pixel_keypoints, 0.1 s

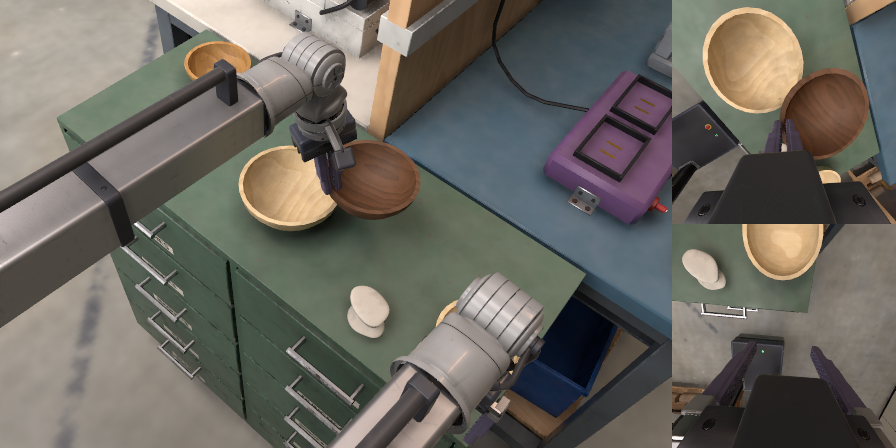R 125 222 737, -8 59 81, 77 55 -33, 80. L -7 -61 924, 8 53 84, 89 -42 18, 6. Camera 853, 8 -59 -81

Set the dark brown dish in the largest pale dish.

L452354500468426501457436501
